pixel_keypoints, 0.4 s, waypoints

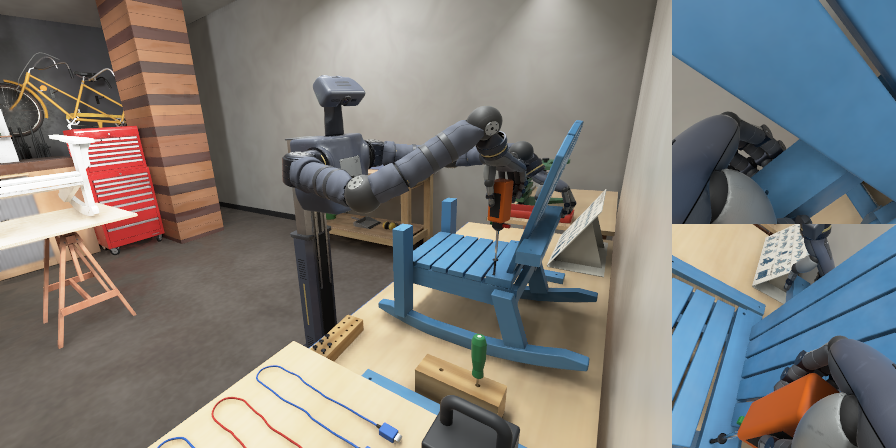R 418 -64 852, 7 95 29, 81 -23 54, 36, tips 15 21 124, 21 72 126, 4 72 125, -12 72 122, -27 68 109. L 702 -37 1067, 10 96 27, -73 -11 67, 43, tips 15 -17 124, 21 -76 126, 3 -76 125, -13 -75 122, -28 -86 110. Base. Camera 664, -7 -95 -30

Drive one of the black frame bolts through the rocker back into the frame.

R661395502654467507662462497t502531490i500483496m501491497r500496499l500500500 L715425499704479494722481503t499457484i500529491m501514495r501508498l500499499 B500500500
